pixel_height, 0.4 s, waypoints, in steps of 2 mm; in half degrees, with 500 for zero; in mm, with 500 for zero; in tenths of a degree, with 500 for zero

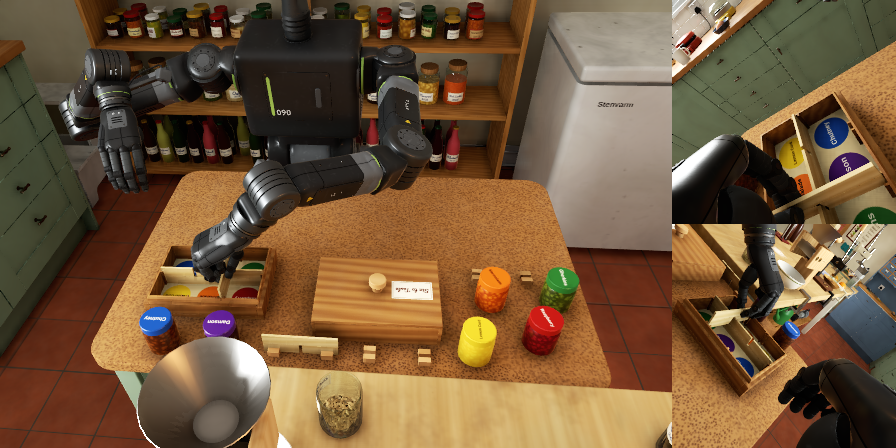R -410 593 837, 4 99 -13, 28 -14 -95, 60, tips 14 9 124, 21 84 125, 4 84 125, -13 85 122, -28 87 109. L -225 666 633, -3 100 1, 100 3 9, 0, tips 19 -39 123, 24 -51 124, 9 -54 123, -10 -43 56, -22 -41 51. Base. Camera 1590, -2 66 75, 100 3 0

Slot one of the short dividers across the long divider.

R141176499500500500501t500500500i500500500m500500500r500499500l500500500 L222274461500500500500t504473487i494517492m497510495r500500500l501501501 B500500500
